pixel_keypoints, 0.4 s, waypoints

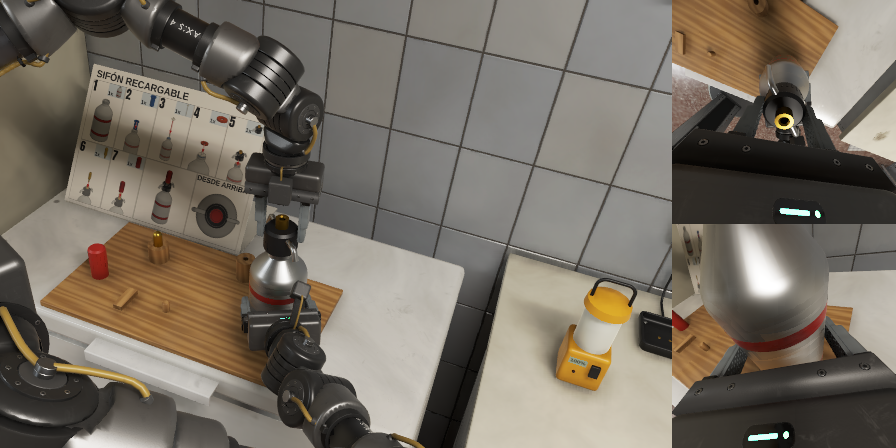R -102 136 1105, -20 -32 93, 98 -2 20, 96. L -86 10 1012, -10 81 58, 99 16 -5, 53. Base. Camera 842, 10 -81 -58

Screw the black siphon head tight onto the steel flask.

R449666500409619501470614499 L450410501456524482436491520 B500500500
